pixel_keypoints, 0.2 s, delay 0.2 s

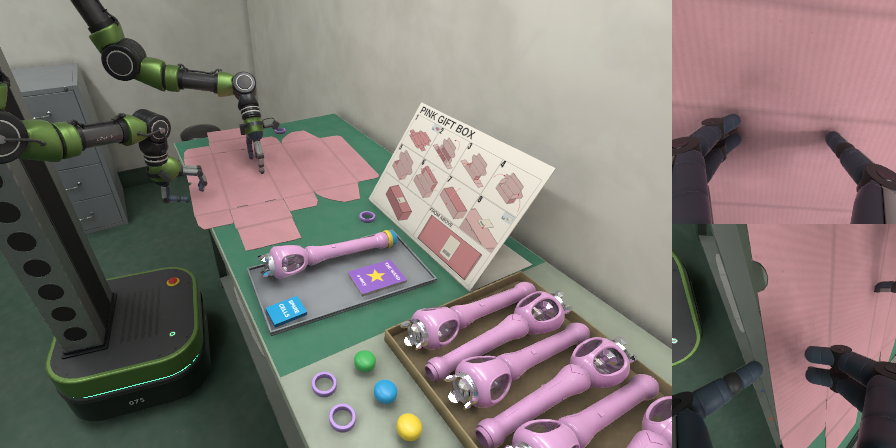R -413 -86 1190, 53 54 65, 76 -64 -9, 40, tips 0 -29 130, 12 28 131, -12 28 131. L -259 -208 1335, 0 81 58, 36 54 -76, 92, tips 0 55 146, 12 -55 147, -12 -54 147. Base. Camera 628, 0 -81 -58

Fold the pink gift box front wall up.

R328420503354466502367449503t500500500i500499500m500499500 L417356503425419500418396505t500500500i500500500m500500500 B500500500
